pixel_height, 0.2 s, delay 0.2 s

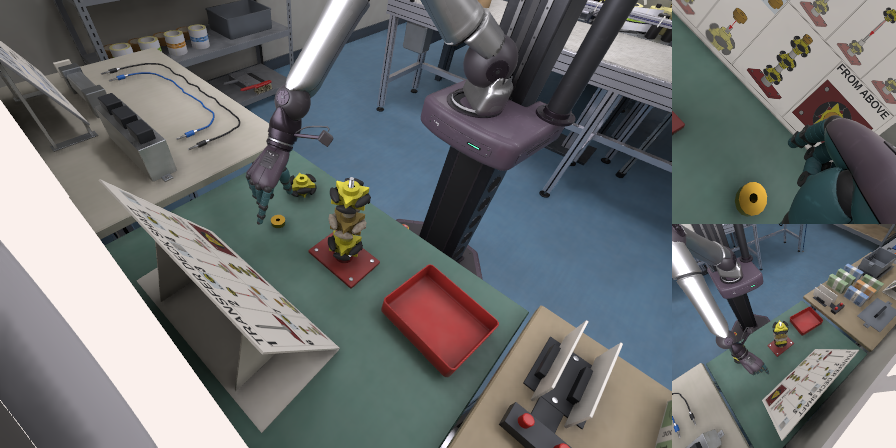R -119 582 577, 0 100 0, -50 0 -87, 72, tips 15 -12 123, 16 106 124, 6 44 74, -10 40 66, -21 39 59. Camera 655, 3 74 67, 100 -4 0

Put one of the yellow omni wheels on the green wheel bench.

R285194103488518493494t500504501i499496501m500500500r500500500l500500500
